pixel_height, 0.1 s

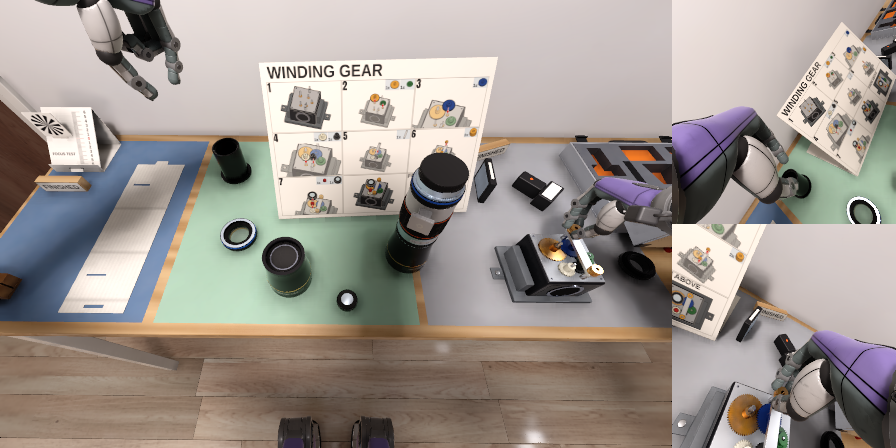R 411 405 254, 0 100 -1, 22 1 98, 6, tips 15 36 124, 25 56 125, 6 58 125, -10 43 56. L -220 197 341, 0 100 0, -50 0 -87, 11, tips 15 -28 124, 15 -65 126, 6 -44 74, -10 -40 66. Base. Head 0 57. Camera 521, 0 84 54, 100 0 0

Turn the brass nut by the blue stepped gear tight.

R577226117501547500494t504521492i497490496m499489495r500500500 L159080323500500500501t500501500i500500500m500500500r500500500 E500500
